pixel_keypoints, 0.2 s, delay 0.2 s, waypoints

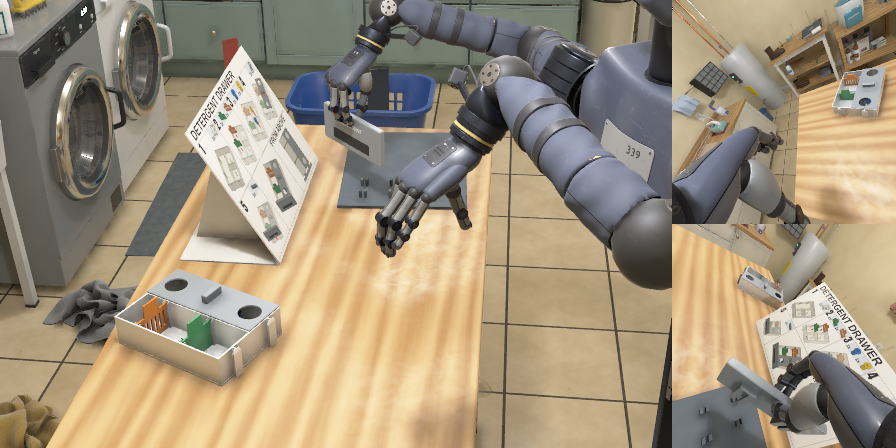R 32 -212 2040, 4 86 52, -80 33 -50, 10, tips 16 32 124, 24 57 125, 6 57 125, -10 42 56, -22 42 51. L 118 9 1362, 4 86 51, 94 -21 27, 96, tips 15 12 123, 21 -106 124, 4 -106 125, -13 -107 122, -28 -104 102. Base. Camera 1909, -4 -86 -51

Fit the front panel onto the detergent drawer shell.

R508258462513344463507349463t501511497i499496498m500495498r500499501l500500501 L587387500 B500500500
